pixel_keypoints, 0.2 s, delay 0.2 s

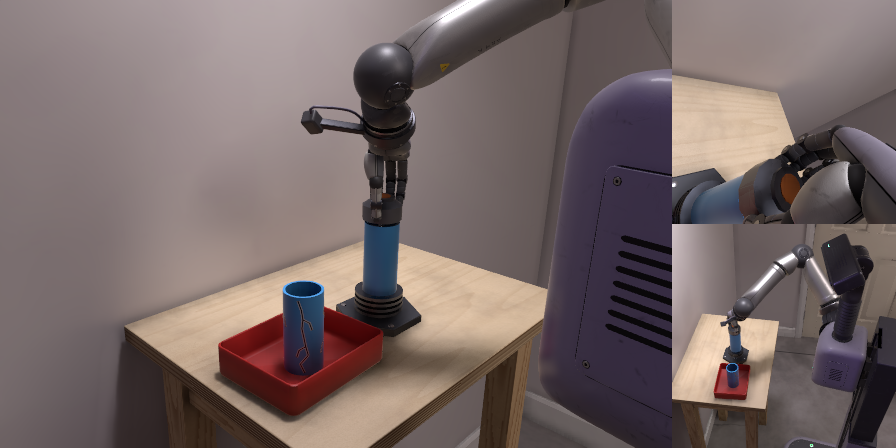R 59 -23 766, -1 95 30, 21 -30 93, 46, tips 13 9 104, 18 67 106, 4 68 106, -10 63 102. Base. Camera 380, 1 -95 -31

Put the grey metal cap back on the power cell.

R548339503526474535562469473t500518497i499491499m500493499r500498500 B500500500
